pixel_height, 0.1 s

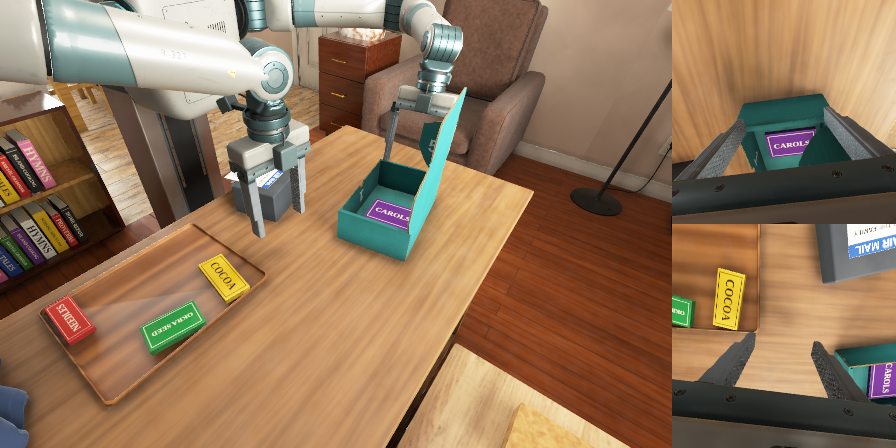R -96 410 489, 1 100 0, 68 0 74, 85. L 195 435 737, -12 96 -24, 90 0 -44, 118. Base. Camera 522, 1 66 76, 100 -2 0

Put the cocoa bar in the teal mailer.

R230243086500511501497 L410165075501500499501 B500500500
